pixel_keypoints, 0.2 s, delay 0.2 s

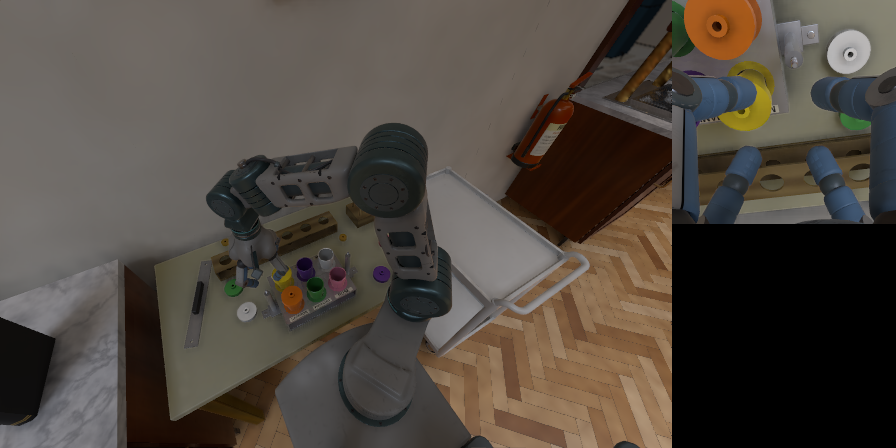R -188 118 669, 0 65 76, -91 -32 28, 59, tips 0 -40 158, 39 0 158, 0 39 158, -39 0 158. Base. Camera 752, 0 -65 -76

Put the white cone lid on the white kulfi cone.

R390566520415616506395586528t500498500i503500500m500503500r497500500 B500500500
